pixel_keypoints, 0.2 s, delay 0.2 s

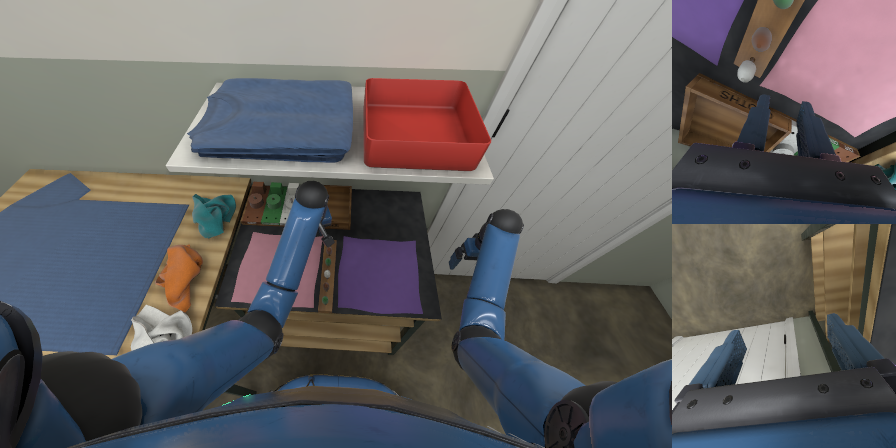R 421 130 856, 0 58 81, -100 -4 3, 94. L -71 25 839, -7 40 91, -95 26 -18, 33. Head 3 54. Camera 794, 0 -58 -81

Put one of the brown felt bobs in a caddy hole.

R648530500649561500613558500 L491501474481529475498522477 E501500
